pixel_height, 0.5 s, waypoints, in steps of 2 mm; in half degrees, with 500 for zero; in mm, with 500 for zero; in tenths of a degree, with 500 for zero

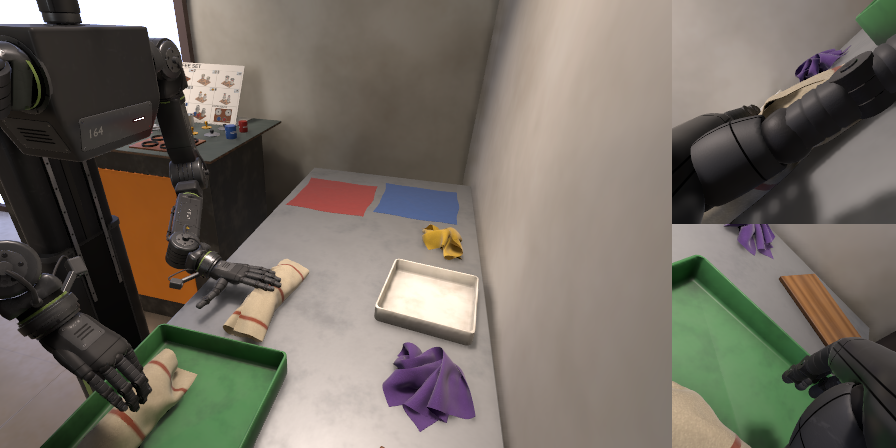R -297 451 356, -5 100 2, 97 5 -26, 81, tips 12 -11 103, 18 86 105, 3 89 105, -11 90 102, -24 88 86. L -185 587 690, 48 87 -13, -84 50 23, 81, tips 102 -1 26, 23 -122 80, 4 -129 85, -14 -122 82, -32 -105 70. Base. Camera 1383, 1 48 88, 100 -3 0

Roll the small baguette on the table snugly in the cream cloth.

R114381466t500500500i500504498m500500500r500500500l500500500 L259303397501500505500t500500500i500501502m500501500r500502502l500501502 B500500500
